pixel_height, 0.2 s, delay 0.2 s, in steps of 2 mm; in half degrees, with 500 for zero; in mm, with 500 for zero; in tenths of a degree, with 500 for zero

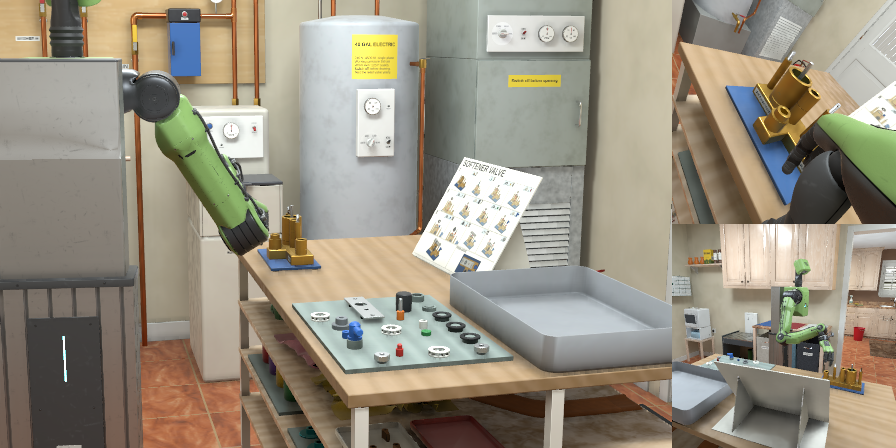R -214 504 2451, 4 100 1, 66 -3 75, 34, tips 15 13 124, 15 80 126, 7 43 74, -10 40 66. Base. Camera 1401, 0 18 98, 100 0 0

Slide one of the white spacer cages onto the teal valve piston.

R250242448500500500500t501500500i500500500m500500500r500500500 B500500420
